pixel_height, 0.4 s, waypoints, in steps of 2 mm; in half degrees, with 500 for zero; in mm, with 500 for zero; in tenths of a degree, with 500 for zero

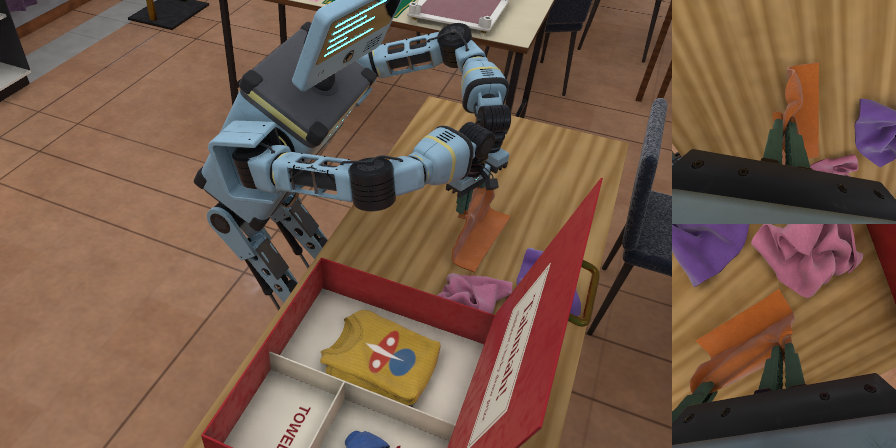R 329 1081 1255, -2 100 -2, -75 -3 -66, 6. L 405 1105 1391, 0 100 1, 62 1 -79, 6. Base. Camera 2056, 0 67 74, 100 0 0

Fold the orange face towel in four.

R443215465502499500499 L464189454499501500498 B500500500
